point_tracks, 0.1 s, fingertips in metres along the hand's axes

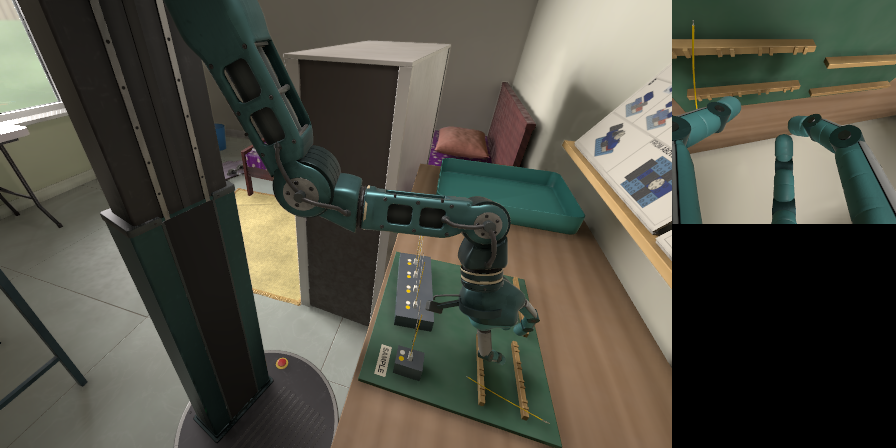R 314 191 561, 60 61 52, 54 -79 30, 37, tips 0 -54 153, 12 7 153, -11 6 153. Base. Camera 572, 2 -83 -55
0: (486.5, 296.6, 0.499)
1: (503.4, 343.0, 0.553)
2: (514.9, 315.1, 0.570)
3 thumb: (0.000, -0.054, 0.153)
4 index: (0.012, 0.007, 0.153)
5 middle: (-0.011, 0.006, 0.153)
base: (0.000, 0.000, 0.000)

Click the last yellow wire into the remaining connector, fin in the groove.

0: (486.0, 304.2, 0.492)
1: (503.5, 350.3, 0.546)
2: (504.5, 319.6, 0.575)
3 thumb: (0.000, -0.053, 0.153)
4 index: (0.011, 0.007, 0.152)
